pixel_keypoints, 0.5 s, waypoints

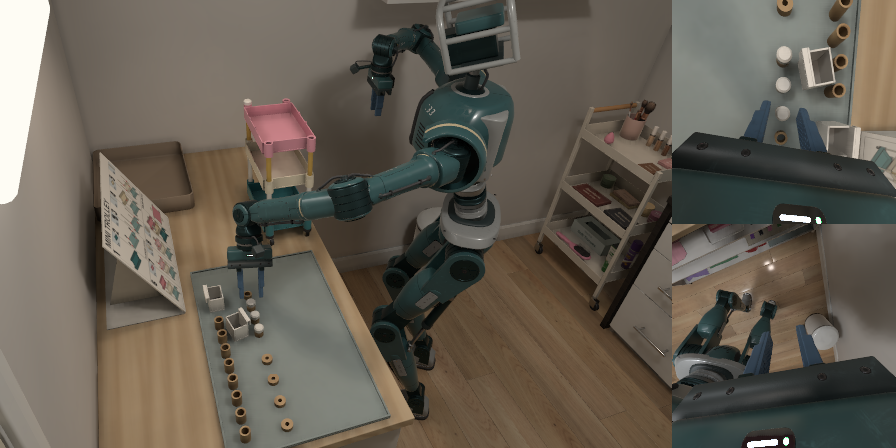R 131 -377 1724, -8 79 61, -25 -61 75, 34. L -218 176 1350, 0 97 22, -98 4 -18, 37. Base. Camera 1049, 7 -79 -61

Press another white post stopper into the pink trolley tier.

R543275500 L413538505405606506424604505 B500500500
